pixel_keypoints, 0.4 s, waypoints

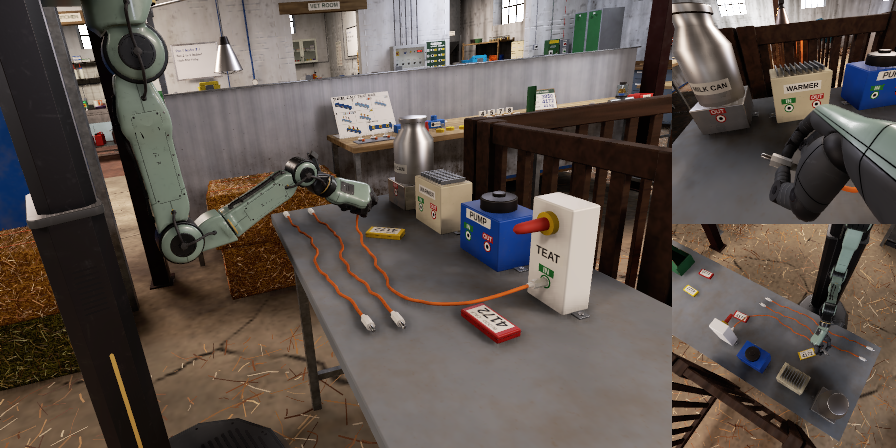R 70 -44 1321, 17 49 86, 98 -3 -17, 4, tips 22 39 128, 25 70 131, 8 55 75, -14 52 67. Base. Camera 482, -9 -94 -34

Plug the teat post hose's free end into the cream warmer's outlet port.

R521443483530473482535474481t502509497i501492496m500499501r500500500 B500500500
